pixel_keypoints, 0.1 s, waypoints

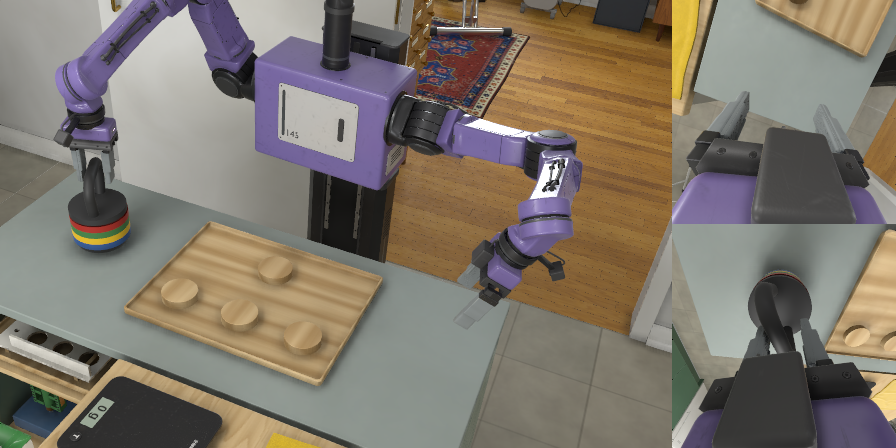R -487 -101 1536, -6 80 59, 100 9 -2, 46. L 222 128 1290, -49 65 59, 19 -58 79, 94. Base. Camera 1040, 6 -80 -60

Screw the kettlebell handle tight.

R251343499243418500275424500 L669543500628577500624641500 B500500499
